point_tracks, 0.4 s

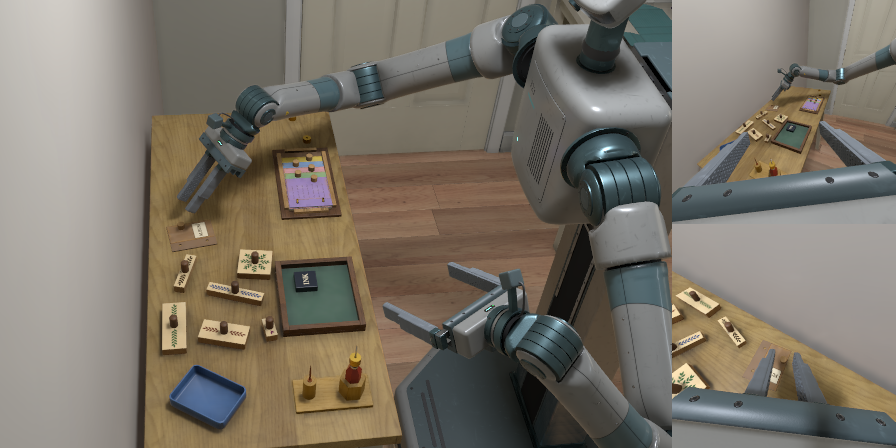R -321 -50 1830, -60 77 23, -54 -60 59, 33. L 140 107 1339, -57 -24 78, 78 -43 44, 128. Base. Camera 1319, 6 -72 -69
0: (218.7, 156.9, 1.802)
1: (192.7, 207.3, 1.815)
2: (182.3, 193.1, 1.846)
10: (476.0, 314.3, 1.245)
11: (456.3, 268.8, 1.372)
12: (387.7, 312.3, 1.307)
base: (0.000, 0.000, 0.000)

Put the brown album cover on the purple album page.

0: (212.5, 166.9, 1.812)
1: (185.8, 216.4, 1.823)
2: (175.5, 202.1, 1.854)
10: (476.3, 314.1, 1.245)
11: (456.6, 268.7, 1.372)
12: (388.0, 312.1, 1.307)
